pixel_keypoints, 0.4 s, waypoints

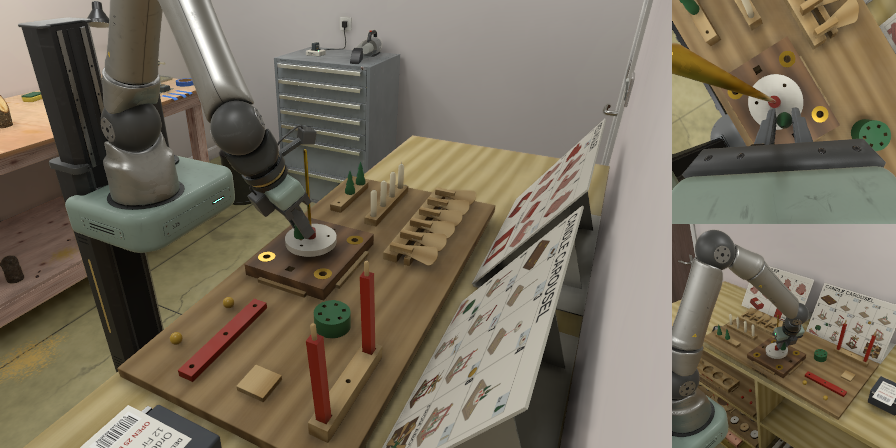R -60 5 874, 37 64 67, 58 41 -71, 22. Base. Camera 1381, -1 -88 -48

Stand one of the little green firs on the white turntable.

R434435503463502494468509512 B500500500
